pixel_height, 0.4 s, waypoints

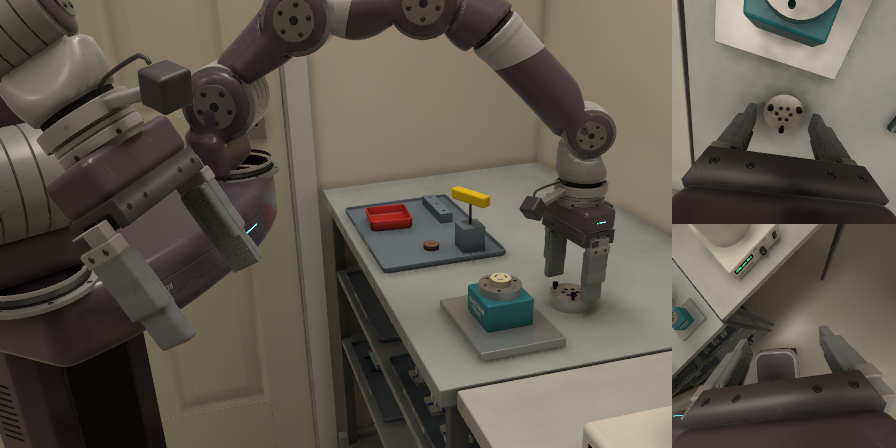R -109 223 433, 48 87 -10, -34 8 -94, 94. L 313 463 858, -2 100 0, -31 -1 95, 73. Base. Camera 503, -3 38 92, 100 7 0

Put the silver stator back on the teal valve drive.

R208287280500500500500 L570292018500500500500 B500500500
